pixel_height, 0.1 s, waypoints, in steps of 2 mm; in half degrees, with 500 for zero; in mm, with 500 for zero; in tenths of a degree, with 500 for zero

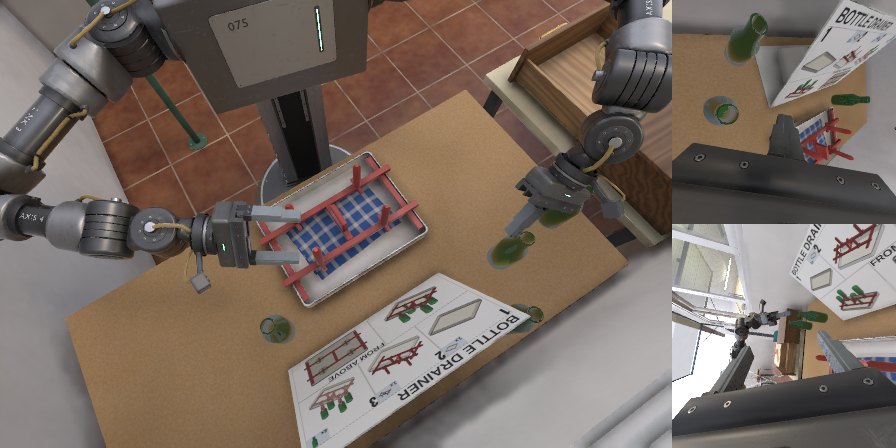R -102 560 180, 99 15 -1, -14 89 -43, 90. L 296 651 219, -45 77 -46, -86 -51 -2, 0. Base. Camera 1678, -5 94 34, 100 5 0

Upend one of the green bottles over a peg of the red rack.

R292237559500500501500 L518225512504502481540 B500500500
